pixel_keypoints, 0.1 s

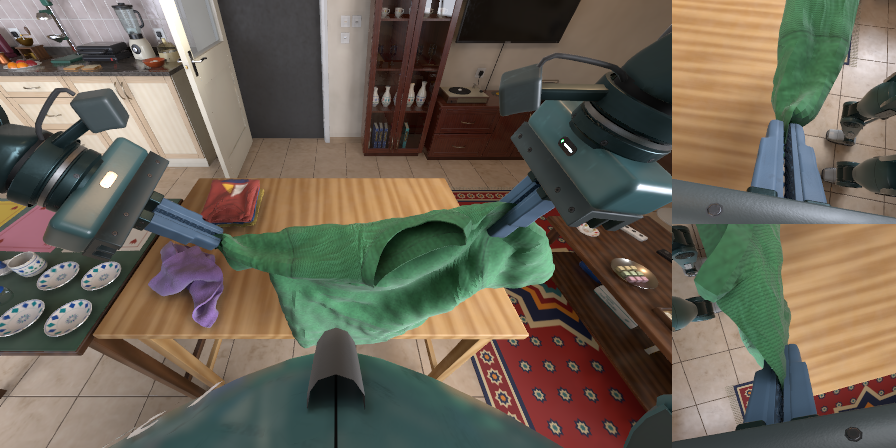R 191 0 288, -17 56 81, -1 -82 57, 3. L -157 15 305, 64 44 63, 0 82 -57, 4. Base. Head 0 45. Camera 1430, 0 -71 -71

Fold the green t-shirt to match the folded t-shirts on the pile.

R743408608654530570649511560 L270468589378546568382527559 B500500500
